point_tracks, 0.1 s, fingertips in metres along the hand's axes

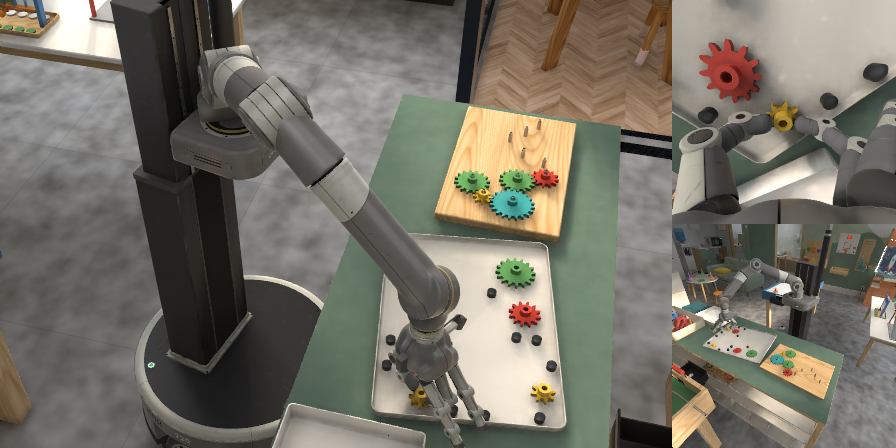R 164 325 1617, 3 76 65, 63 50 -60, 27, tips 0 -27 158, 30 125 157, 0 24 160, -30 124 157. Base. Camera 1350, 0 -74 -67
0: (423.9, 352.3, 1.539)
1: (412.8, 386.4, 1.631)
2: (429.8, 401.7, 1.602)
3 thumb: (0.000, -0.027, 0.158)
4 index: (0.030, 0.125, 0.157)
5 middle: (0.000, 0.024, 0.160)
6 ring: (-0.030, 0.124, 0.157)
base: (0.000, 0.000, 0.000)

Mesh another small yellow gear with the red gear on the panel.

0: (423.8, 352.7, 1.539)
1: (414.4, 388.3, 1.629)
2: (428.1, 400.6, 1.606)
3 thumb: (0.000, -0.022, 0.158)
4 index: (0.030, 0.124, 0.157)
5 middle: (0.000, 0.019, 0.160)
6 ring: (-0.030, 0.125, 0.157)
